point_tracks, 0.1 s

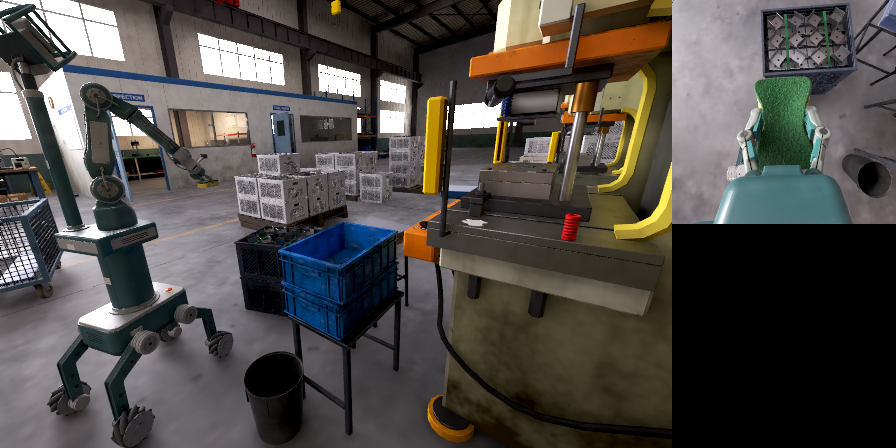R -689 -229 1514, 27 49 83, 94 6 -34, 43. Base. Camera 1174, -4 -96 -29
0: (192.2, 166.1, 1.415)
1: (203.1, 180.6, 1.525)
2: (212.2, 180.7, 1.503)
base: (0.000, 0.000, 0.000)

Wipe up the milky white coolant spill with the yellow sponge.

0: (192.2, 166.1, 1.415)
1: (203.2, 180.6, 1.525)
2: (212.1, 180.7, 1.504)
base: (-0.046, -0.047, 0.003)
